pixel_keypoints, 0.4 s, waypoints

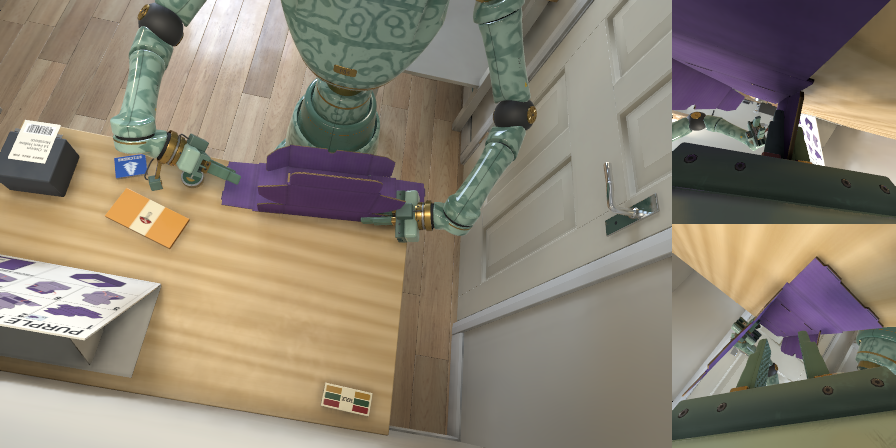R -229 -106 945, 76 33 56, -46 -35 82, 36. L 72 -14 1012, -95 3 31, -7 95 -30, 3. Base. Camera 948, 13 -38 -92

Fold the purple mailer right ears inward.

R353356504407395522391409507 L580509485527512488528503486
